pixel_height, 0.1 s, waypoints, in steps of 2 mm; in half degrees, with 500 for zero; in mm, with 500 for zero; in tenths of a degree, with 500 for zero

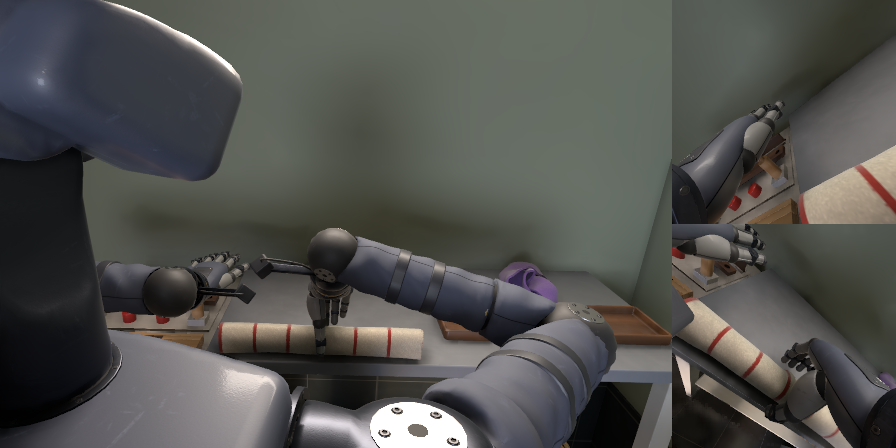R -19 427 641, 0 100 0, -5 0 100, 69, tips 15 5 125, 21 89 126, 4 89 125, -12 89 121, -28 91 109. L -210 422 729, 1 88 47, -3 47 -88, 29, tips 56 -104 74, 27 -144 97, 4 -153 102, -17 -145 97, -40 -123 85. Base. Camera 1320, 1 33 94, 100 -2 0

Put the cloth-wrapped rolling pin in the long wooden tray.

R319337441500499500501t500499500i500500500m500500500l500500500 L222303449501500500501t500500500i500500500m500500500l500500500 B500500500
